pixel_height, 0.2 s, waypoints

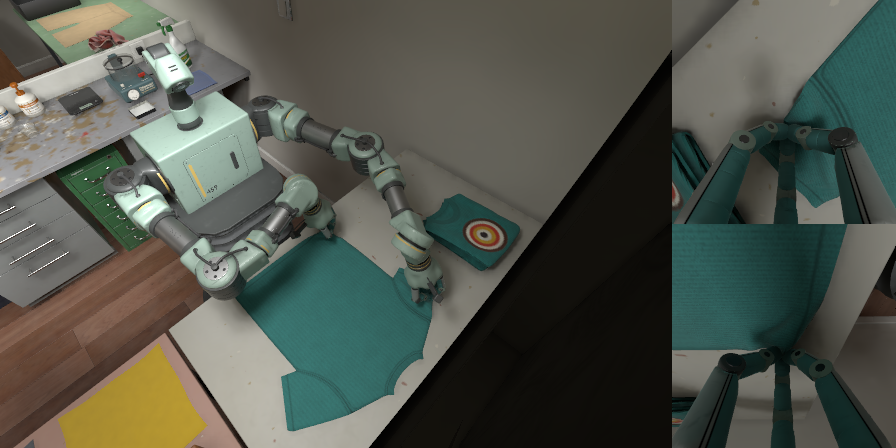R -72 867 668, 24 95 22, -25 -16 95, 0, tips 0 -12 146, 3 3 148, -6 1 149. L 207 880 442, 30 95 -8, -68 15 -72, 0, tips 0 11 142, 5 2 144, -5 2 143. Base. Camera 901, -4 78 62, 100 6 0

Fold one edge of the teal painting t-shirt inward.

R328227035500500500551t500530478i461476458m541479457 L429291030500500500531t500482489i467514469m532514470 B500500500
